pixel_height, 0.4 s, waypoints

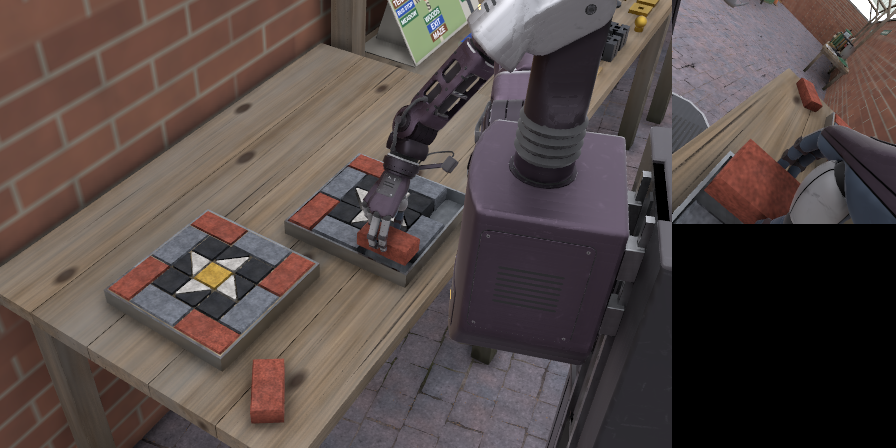R 94 925 1043, 0 100 0, -55 0 -83, 45, tips 13 10 104, 20 68 105, 5 68 105, -9 35 47, -18 35 43. Base. Camera 1002, 0 65 76, 100 0 0

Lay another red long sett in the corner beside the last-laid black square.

R388235075500500500485t501518497i499490499m500490498r500500500l500500500 B500500500
